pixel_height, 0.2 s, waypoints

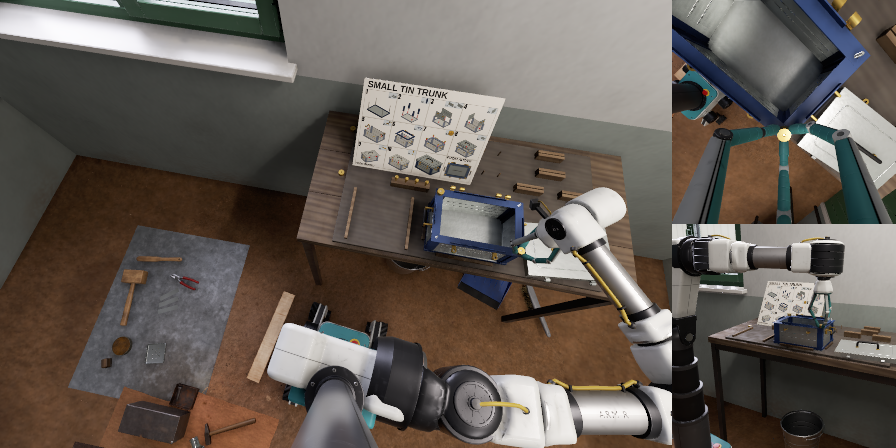R 527 917 272, 0 100 0, 100 0 1, 15, tips 0 -13 199, 12 7 199, -12 7 200. Base. Camera 1053, -1 93 36, 100 1 0

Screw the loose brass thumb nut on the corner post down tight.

R521250137500570499485t500511496i488493496m512490495 B500500500
